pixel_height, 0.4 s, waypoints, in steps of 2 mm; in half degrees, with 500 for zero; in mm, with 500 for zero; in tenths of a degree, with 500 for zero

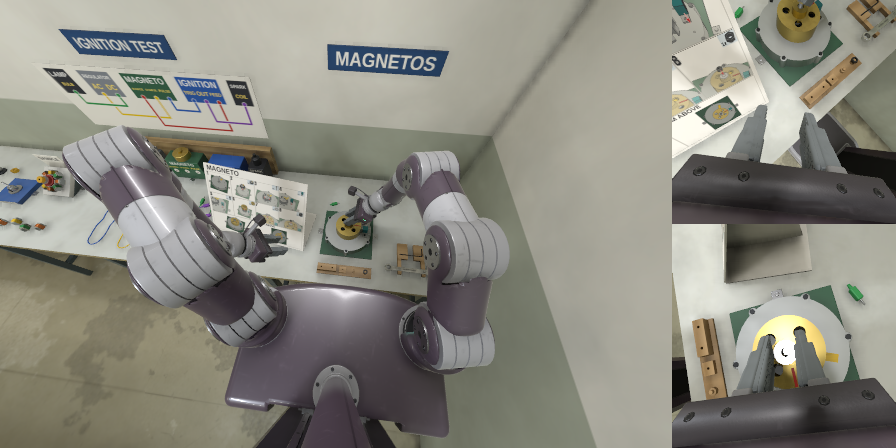R 51 756 456, -54 83 11, 21 0 98, 27. L -187 681 307, 52 79 34, 55 0 -83, 40. Base. Camera 1687, 0 87 50, 100 0 0

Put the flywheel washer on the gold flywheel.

R348219459500500501474 L279245503 B500500500
